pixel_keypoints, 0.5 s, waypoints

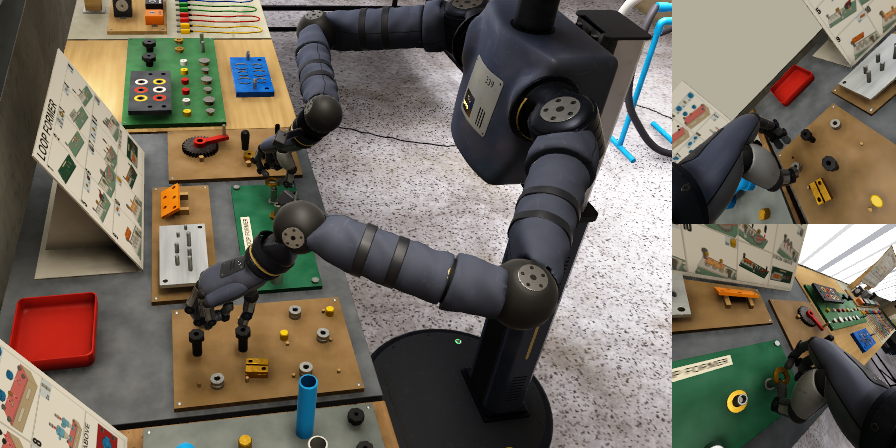R -131 -88 1495, -9 82 57, -78 -41 47, 13, tips 17 29 107, 18 68 108, 6 45 64, -10 42 57, -22 41 52. L -169 145 1077, -8 79 60, 100 5 7, 36, tips 15 -21 125, 24 -73 125, 6 -73 125, -10 -40 66, -21 -39 60. Base. Camera 890, 8 -79 -60

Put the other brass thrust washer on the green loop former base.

R442362502443439504436435500t500503499i500497499m500500500r500500500l501499500 L388550500410641500370638500t500500500i500500500m500500500l501499499 B500500501
